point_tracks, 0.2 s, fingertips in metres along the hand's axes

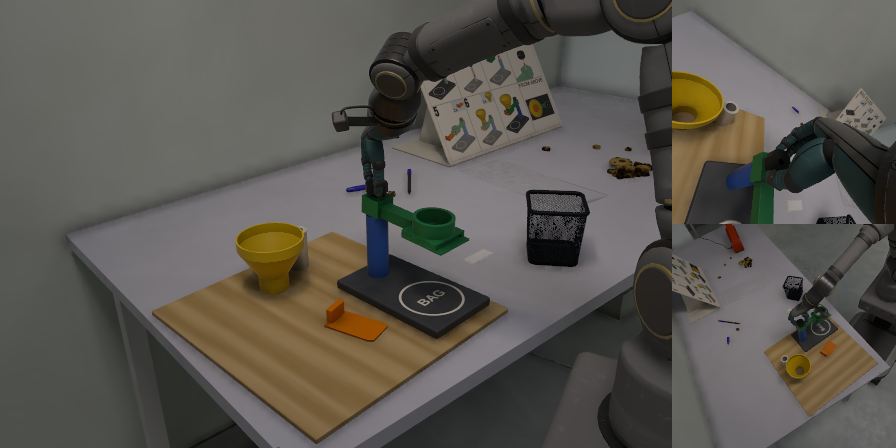R 58 -58 956, 4 92 40, -15 -39 91, 26, tips 13 21 105, 18 59 106, 3 59 105. Base. Camera 532, -5 -90 -43
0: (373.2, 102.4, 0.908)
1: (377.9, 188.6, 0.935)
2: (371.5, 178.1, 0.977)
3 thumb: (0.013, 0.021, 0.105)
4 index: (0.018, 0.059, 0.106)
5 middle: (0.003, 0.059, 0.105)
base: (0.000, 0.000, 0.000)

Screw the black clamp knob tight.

0: (373.6, 101.7, 0.908)
1: (370.7, 185.5, 0.946)
2: (379.7, 178.3, 0.970)
3 thumb: (0.013, 0.029, 0.103)
4 index: (0.017, 0.052, 0.105)
5 middle: (0.004, 0.055, 0.104)
